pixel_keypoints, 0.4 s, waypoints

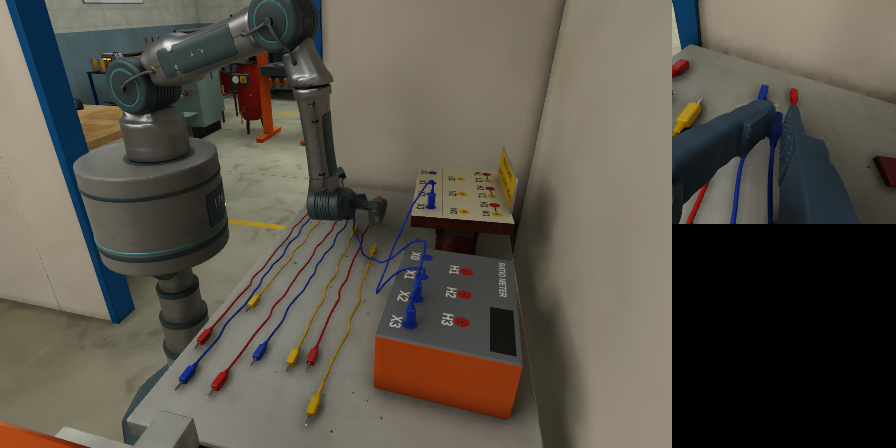R 68 -68 1171, 35 -10 93, 93 12 -34, 11. Base. Camera 532, -2 -89 -46

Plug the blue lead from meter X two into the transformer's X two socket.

R512430440513438449521439456 B500500500
